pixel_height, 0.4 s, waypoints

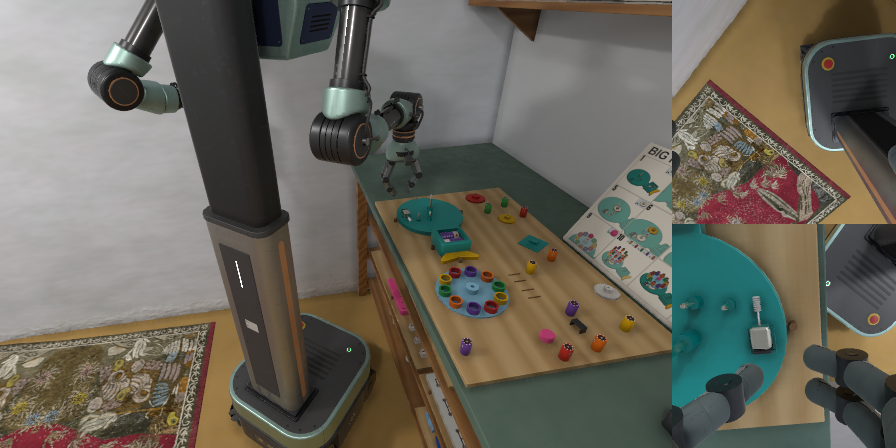R 164 488 938, 0 100 0, -99 0 -11, 25, tips 0 -21 145, 12 20 146, -12 21 146. L -332 498 1134, 0 100 0, 74 0 -67, 126, tips 0 75 145, 12 -74 147, -12 -74 147. Base. Camera 608, -2 54 84, 100 4 0

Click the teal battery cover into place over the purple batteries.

R399188120500500500593t500451502i500549502m500548502 L243170110 B500500500
